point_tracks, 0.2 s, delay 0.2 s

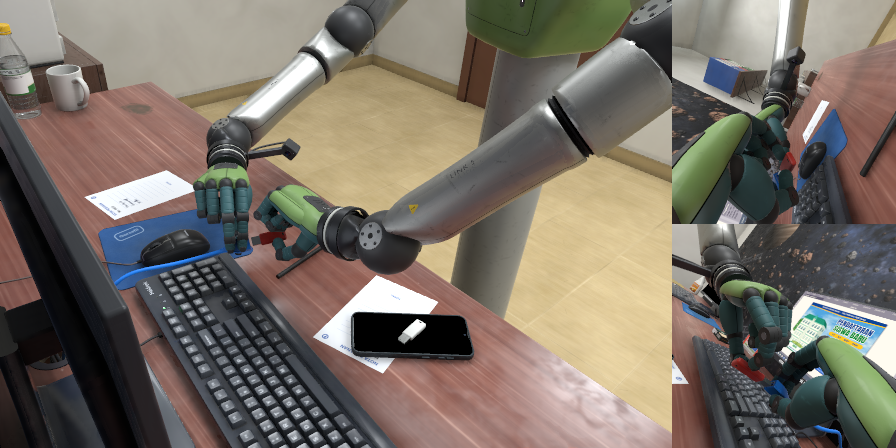R -140 27 767, 7 98 -21, 10 -21 -97, 6, tips 17 35 124, 23 57 125, 6 56 125, -10 43 55, -22 42 51. L -96 19 777, -68 46 57, 32 88 -34, 5, tips 17 -32 106, 19 -60 108, 7 -44 66, -10 -42 59, -21 -40 54. Camera 558, 4 -83 -56
0: (233.3, 161.3, 0.791)
1: (236.6, 244.1, 0.779)
2: (235.1, 240.8, 0.754)
3: (0.017, 0.035, 0.124)
4: (0.023, 0.057, 0.125)
5: (0.006, 0.056, 0.125)
6: (-0.010, 0.043, 0.055)
7: (-0.022, 0.042, 0.051)
10: (323.6, 195.1, 0.708)
11: (270.1, 244.3, 0.773)
12: (265.4, 228.8, 0.781)
13: (0.017, -0.032, 0.106)
14: (0.019, -0.060, 0.108)
15: (0.007, -0.044, 0.066)
16: (-0.010, -0.042, 0.059)
17: (-0.021, -0.040, 0.054)

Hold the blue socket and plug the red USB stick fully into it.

0: (233.4, 161.3, 0.791)
1: (236.5, 243.7, 0.776)
2: (235.4, 241.1, 0.757)
3: (0.018, 0.046, 0.120)
4: (0.022, 0.052, 0.123)
5: (0.006, 0.050, 0.123)
6: (-0.010, 0.043, 0.056)
7: (-0.021, 0.041, 0.051)
10: (320.6, 194.1, 0.702)
11: (269.7, 243.3, 0.770)
12: (265.6, 229.4, 0.778)
13: (0.017, -0.033, 0.105)
14: (0.019, -0.057, 0.107)
16: (-0.010, -0.041, 0.059)
